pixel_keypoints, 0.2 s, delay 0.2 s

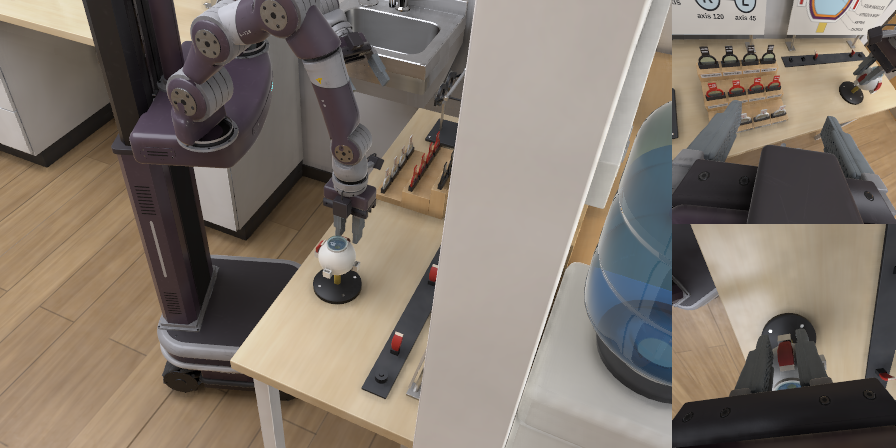R 27 18 1380, -1 75 66, 89 30 -33, 28. L 73 -328 1561, 46 87 -15, -79 33 -51, 94. Base. Camera 1062, -1 -73 -68

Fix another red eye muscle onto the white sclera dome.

R518427485508493484528503483 L506227500
